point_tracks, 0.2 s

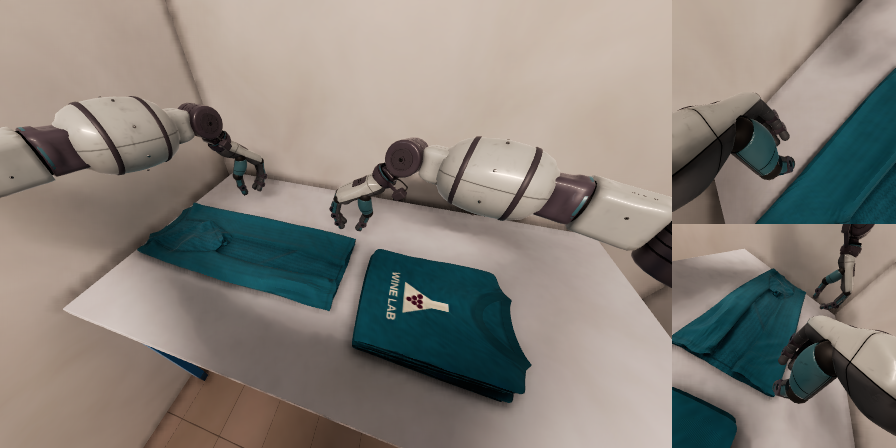R 44 -1 669, -1 73 68, -95 -21 21, 30, tips 22 33 153, 30 83 154, 6 83 154. L -297 -127 785, -10 82 56, -57 41 -71, 31, tips 21 -32 153, 30 -84 155, 6 -84 155. Base. Head 9 43. Camera 562, 0 -73 -68
0: (352.1, 189.3, 0.587)
1: (357.7, 224.6, 0.664)
2: (341.6, 221.0, 0.674)
3: (0.022, 0.033, 0.153)
4: (0.030, 0.083, 0.154)
5: (0.006, 0.083, 0.154)
10: (246.4, 152.6, 0.718)
11: (244.1, 189.0, 0.767)
12: (256.4, 184.6, 0.803)
13: (0.021, -0.032, 0.153)
14: (0.030, -0.084, 0.155)
15: (0.006, -0.084, 0.155)
base: (0.000, 0.000, 0.000)
head: (0.149, 0.751)

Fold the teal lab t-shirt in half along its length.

0: (353.1, 192.3, 0.589)
1: (357.8, 227.0, 0.667)
2: (341.8, 223.3, 0.677)
5: (0.005, 0.083, 0.154)
10: (249.7, 158.2, 0.684)
11: (247.0, 195.3, 0.737)
12: (260.8, 190.9, 0.770)
head: (0.148, 0.751)
